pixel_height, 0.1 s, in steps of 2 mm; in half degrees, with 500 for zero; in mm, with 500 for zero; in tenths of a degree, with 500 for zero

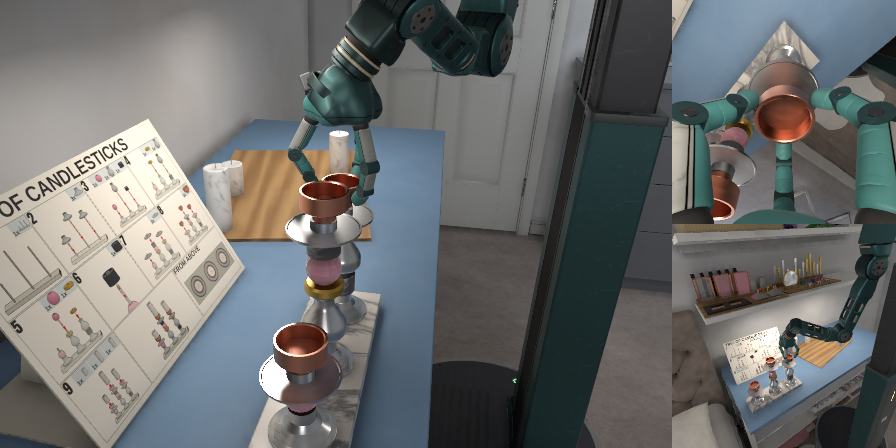R 11 295 709, 0 100 0, 100 0 4, 59, tips 0 -36 152, 34 19 152, -32 19 152. Base. Camera 1285, 0 45 89, 100 -1 0

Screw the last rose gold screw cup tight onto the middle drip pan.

R341184495499457501480t500509498i488493497m513493497 B500500500
